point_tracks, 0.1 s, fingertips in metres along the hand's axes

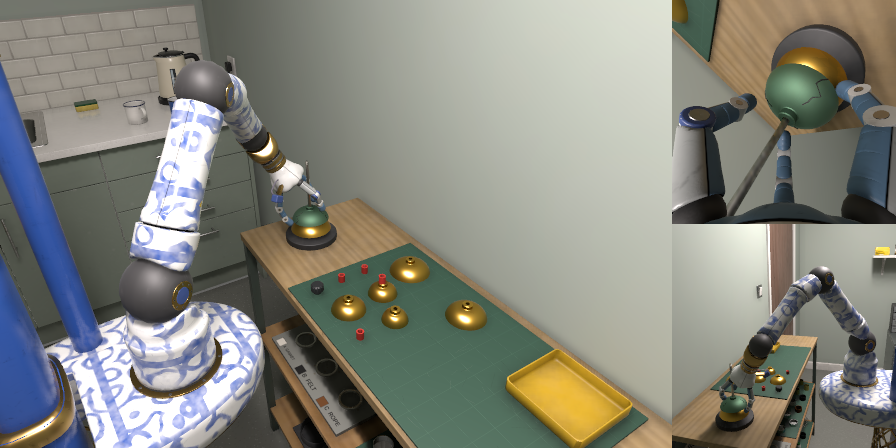R -67 -50 1278, 53 64 56, -65 -11 75, 79, tips 0 -43 146, 61 35 146, -25 15 146. Base. Camera 706, -3 -86 -51
0: (283.0, 172.5, 1.212)
1: (321.4, 205.8, 1.241)
2: (298.5, 202.6, 1.316)
3 thumb: (0.000, -0.043, 0.146)
4 index: (0.061, 0.035, 0.146)
5 middle: (-0.025, 0.015, 0.146)
base: (0.000, 0.000, 0.000)

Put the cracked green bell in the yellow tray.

0: (283.0, 172.5, 1.212)
1: (320.7, 205.7, 1.243)
2: (299.1, 202.7, 1.314)
3 thumb: (0.000, -0.040, 0.146)
4 index: (0.062, 0.035, 0.147)
5 middle: (-0.021, 0.013, 0.146)
